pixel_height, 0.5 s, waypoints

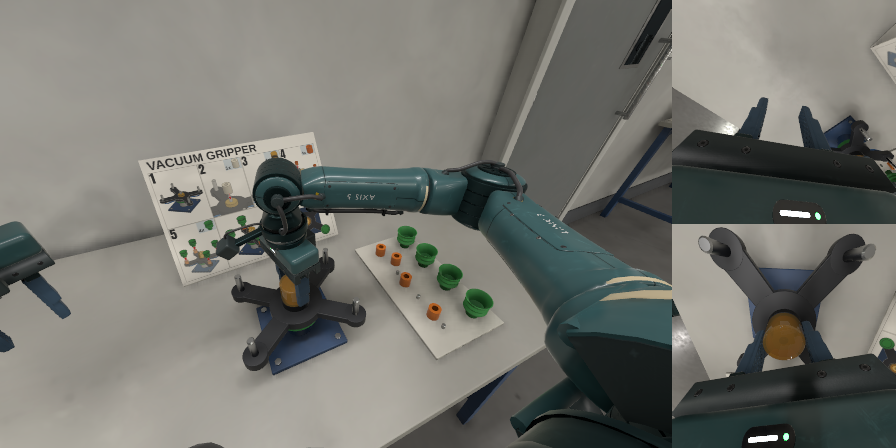R -77 380 311, 0 100 0, -64 1 77, 49. L -383 299 189, 0 100 0, 58 0 81, 44. Base. Camera 502, 0 60 80, 100 0 0

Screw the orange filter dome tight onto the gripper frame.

R293287122500615499490 L030322203500500500500 B500500500
